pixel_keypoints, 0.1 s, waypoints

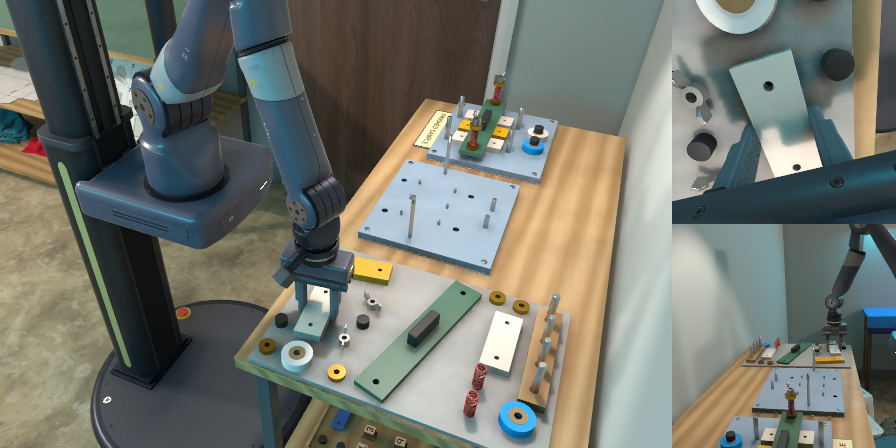R -30 143 995, 0 79 61, -95 -18 23, 45. Base. Camera 1531, 1 -79 -62

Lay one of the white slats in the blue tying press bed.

R482523486499611488468600486 B500500500
